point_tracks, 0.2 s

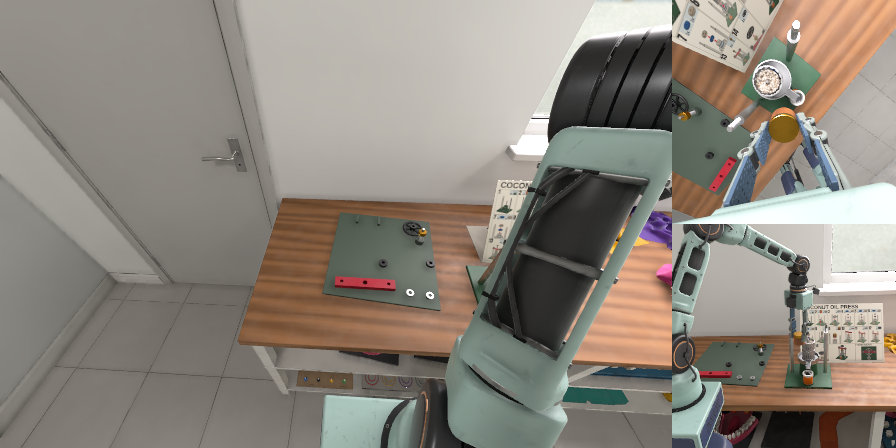R 503 83 626, -1 71 71, 72 50 -49, 45. Base. Camera 737, 0 -70 -71
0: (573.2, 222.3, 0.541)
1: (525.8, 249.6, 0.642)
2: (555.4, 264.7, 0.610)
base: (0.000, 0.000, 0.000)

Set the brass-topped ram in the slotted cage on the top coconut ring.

0: (581.5, 215.7, 0.551)
1: (535.0, 244.3, 0.650)
2: (562.3, 257.6, 0.621)
